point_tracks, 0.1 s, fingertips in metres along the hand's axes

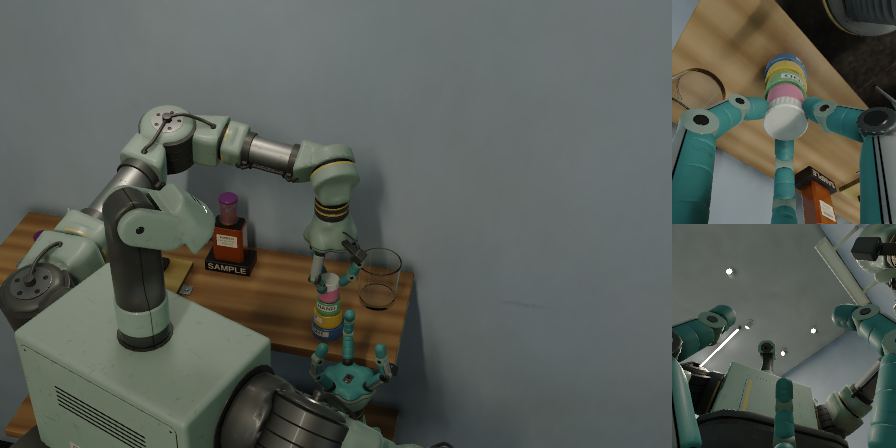R 24 189 1433, 3 -80 -60, -88 -30 36, 88, tips 0 -52 146, 46 26 146, -45 26 147. L -12 100 1599, -3 80 60, -47 52 -72, 31, tips 0 25 145, 20 -11 146, -19 -11 146. Base. Camera 1165, 3 -80 -60
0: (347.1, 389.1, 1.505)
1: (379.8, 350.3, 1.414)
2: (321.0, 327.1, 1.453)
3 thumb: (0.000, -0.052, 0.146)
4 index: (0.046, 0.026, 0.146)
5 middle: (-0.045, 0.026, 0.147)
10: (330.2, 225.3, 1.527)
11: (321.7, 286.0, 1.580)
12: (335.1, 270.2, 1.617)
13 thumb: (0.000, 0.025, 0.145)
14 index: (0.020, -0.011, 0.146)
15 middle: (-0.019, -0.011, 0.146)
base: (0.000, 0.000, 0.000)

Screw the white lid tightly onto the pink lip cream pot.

0: (347.1, 389.0, 1.505)
1: (380.0, 350.3, 1.414)
2: (320.9, 326.9, 1.453)
5 middle: (-0.044, 0.026, 0.147)
10: (329.9, 225.5, 1.527)
11: (321.1, 286.3, 1.580)
12: (334.8, 270.1, 1.618)
13 thumb: (0.000, 0.027, 0.146)
14 index: (0.022, -0.012, 0.146)
15 middle: (-0.021, -0.011, 0.146)
